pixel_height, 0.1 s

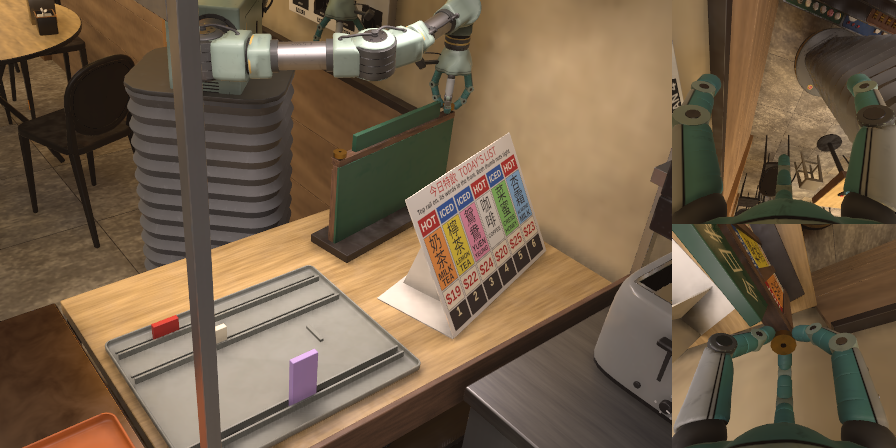R 316 718 1686, 0 100 0, 23 0 97, 24, tips 0 -20 146, 18 9 145, -17 11 145. L 44 686 1967, 0 100 0, -10 0 -99, 142, tips 0 82 147, 71 -41 147, -71 -41 147. Base. Camera 974, 3 54 84, 100 -5 0

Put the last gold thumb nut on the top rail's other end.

R447105255500512500503t500497500i502500500m499501500 L339048288500500500500 B500500500
